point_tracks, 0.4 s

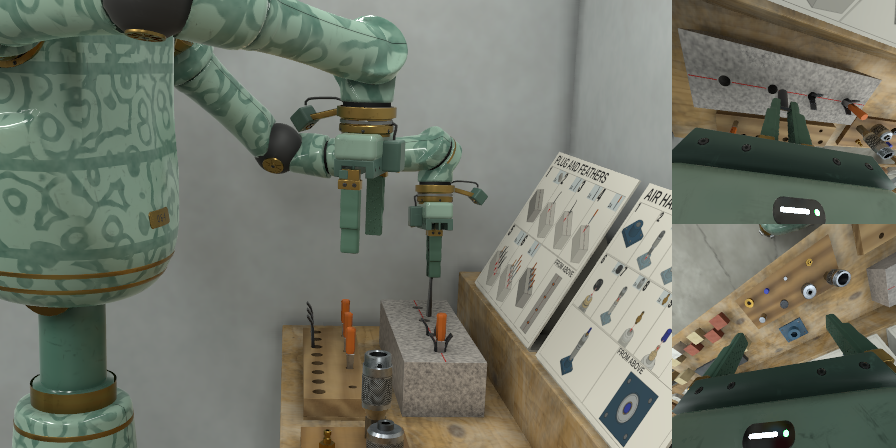R 32 11 1112, -3 98 17, 26 -16 95, 110. L 173 82 1651, -1 100 3, 6 3 -100, 12. Base. Camera 548, 3 -98 -17
0: (365.0, 131.8, 1.091)
1: (348.0, 242.3, 1.051)
2: (373.7, 223.6, 1.174)
10: (433.7, 201.6, 1.647)
11: (434.0, 270.1, 1.635)
12: (431.0, 268.5, 1.667)
base: (0.000, 0.000, 0.000)

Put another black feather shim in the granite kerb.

0: (364.8, 131.7, 1.092)
1: (347.8, 242.1, 1.051)
2: (373.5, 223.5, 1.174)
10: (431.4, 206.9, 1.667)
11: (431.2, 274.3, 1.661)
12: (429.4, 273.3, 1.681)
